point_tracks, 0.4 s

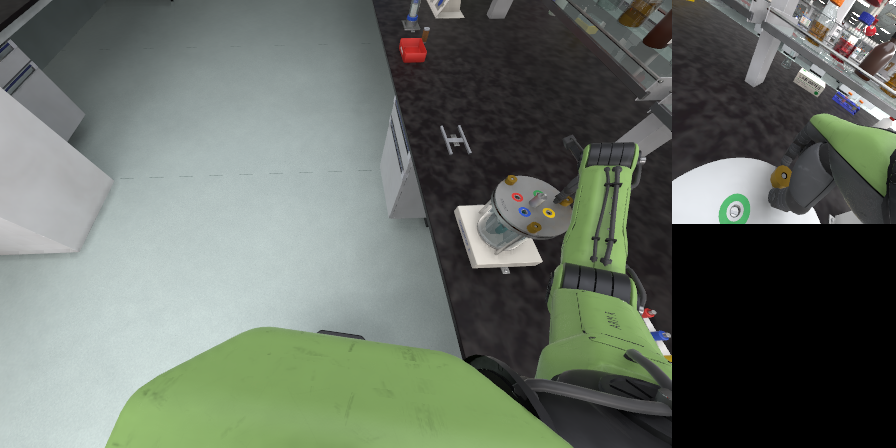R 623 -68 674, -1 42 91, 99 -13 7, 18, tips 15 24 124, 15 70 125, 7 44 67, -10 41 60. Base. Camera 1589, 0 -49 -87
0: (611.4, 170.6, 0.565)
1: (559.7, 198.5, 0.672)
2: (572.9, 196.8, 0.675)
3: (0.015, 0.024, 0.124)
4: (0.015, 0.070, 0.125)
5: (0.007, 0.044, 0.067)
6: (-0.010, 0.041, 0.060)
base: (0.000, 0.000, 0.000)

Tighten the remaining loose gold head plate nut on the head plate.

0: (591.9, 160.6, 0.584)
1: (562.4, 201.5, 0.668)
2: (569.2, 193.6, 0.680)
3: (0.015, 0.023, 0.124)
5: (0.007, 0.044, 0.072)
6: (-0.010, 0.040, 0.066)
